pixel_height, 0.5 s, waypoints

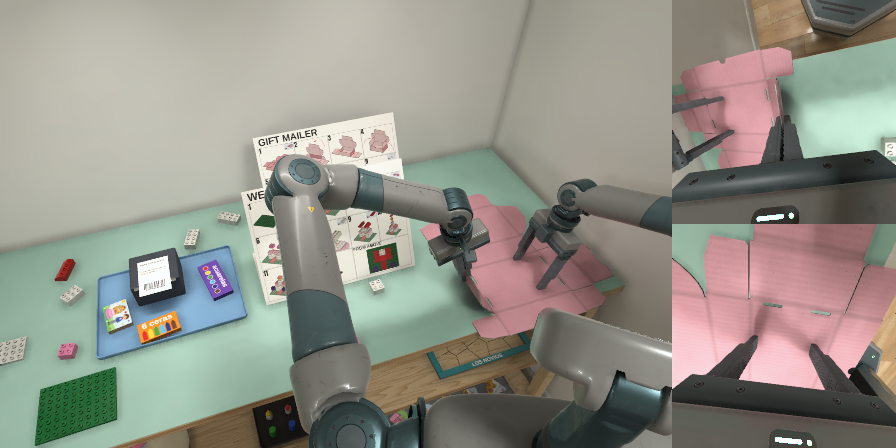R 514 970 810, -18 98 -6, 31 0 -95, 96. L 310 898 737, 29 95 10, -91 31 -29, 2. Base. Camera 987, -1 70 72, 100 1 0

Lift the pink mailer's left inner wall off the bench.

R527273006499500501500 L467272094501500495498 B500500500
